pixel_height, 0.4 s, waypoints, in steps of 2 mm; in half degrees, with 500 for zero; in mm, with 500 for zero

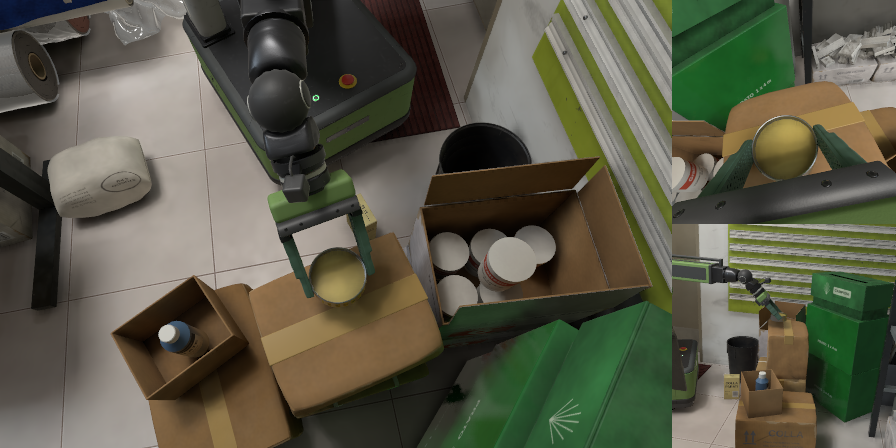R -27 614 168, 24 72 -65, -94 0 -35, 82. Camera 1206, -4 93 37, 100 5 0

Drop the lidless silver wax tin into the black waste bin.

R438226296500444499495
